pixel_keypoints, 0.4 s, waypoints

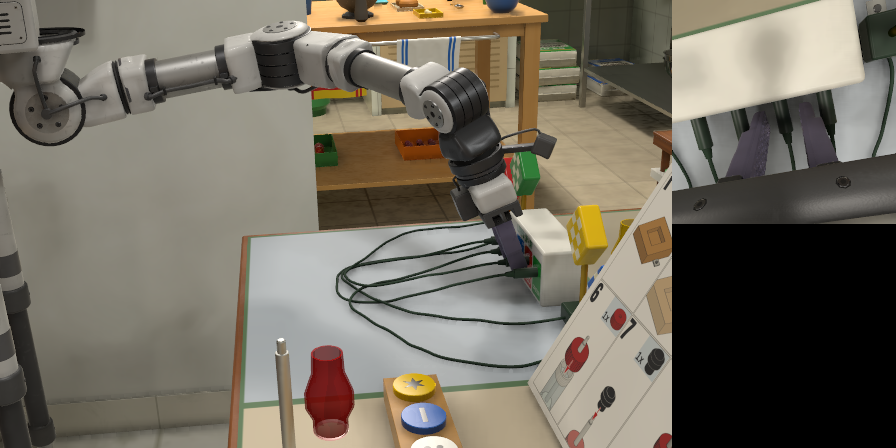R 231 41 1127, 39 85 34, 7 34 -94, 28. Camera 496, -5 -93 -35

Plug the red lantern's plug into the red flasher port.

R596349474
